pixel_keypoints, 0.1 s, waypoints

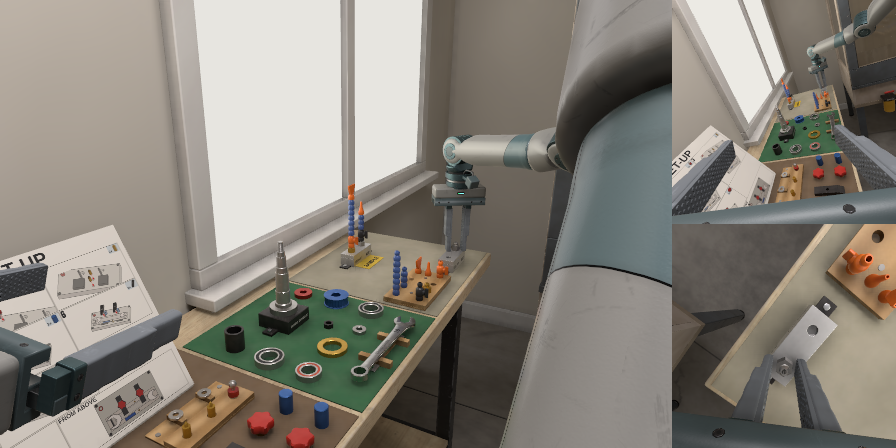R 320 59 1344, 2 95 31, -100 2 1, 29. L -205 67 430, 25 -9 96, 94 27 -22, 128. Base. Camera 525, -1 -95 -31

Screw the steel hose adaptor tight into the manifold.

R620467500627531500609531500 L133684499 B500500500
